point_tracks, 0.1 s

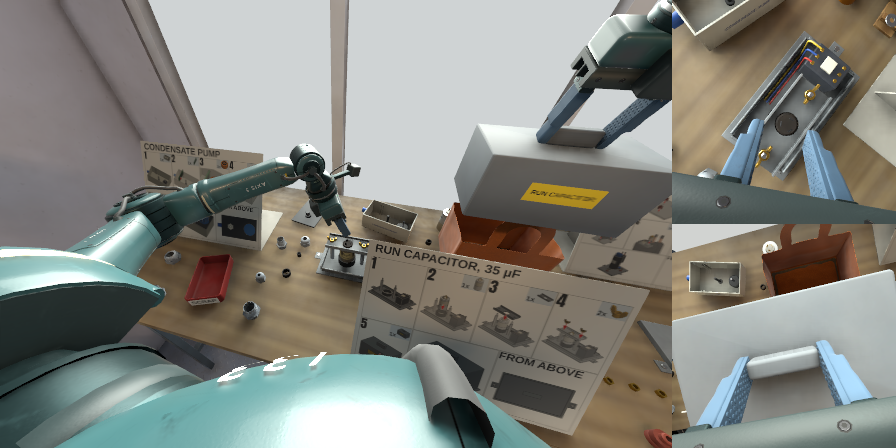R 330 -123 309, 7 48 87, 97 17 -17, 59. L 20 5 597, 38 62 69, 20 67 -71, 38. Base. Head 21 44. Camera 1419, 0 -72 -69
0: (688.2, 24.3, 0.204)
1: (541.8, 130.9, 0.316)
2: (608.3, 136.8, 0.302)
10: (324.0, 192.7, 0.515)
11: (345.1, 232.4, 0.577)
12: (340.3, 217.7, 0.618)
base: (0.000, 0.000, 0.000)
head: (0.365, 0.768)

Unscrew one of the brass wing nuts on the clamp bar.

0: (689.3, 23.3, 0.203)
1: (546.1, 130.8, 0.314)
2: (604.4, 136.0, 0.302)
10: (333.1, 195.2, 0.513)
11: (352.2, 233.8, 0.580)
12: (342.5, 220.8, 0.619)
